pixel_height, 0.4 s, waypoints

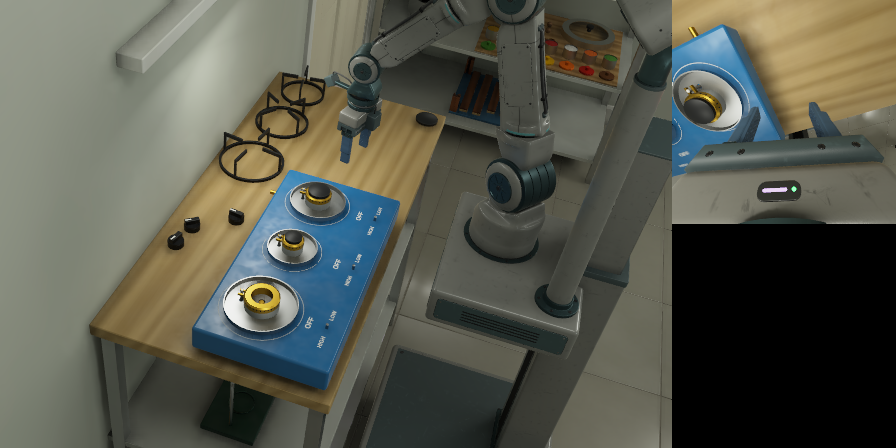R 168 1106 1512, 0 100 -1, 54 1 84, 70. Base. Camera 1246, 7 66 75, 99 -11 0

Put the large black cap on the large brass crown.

R387120139501500500500 B500500500
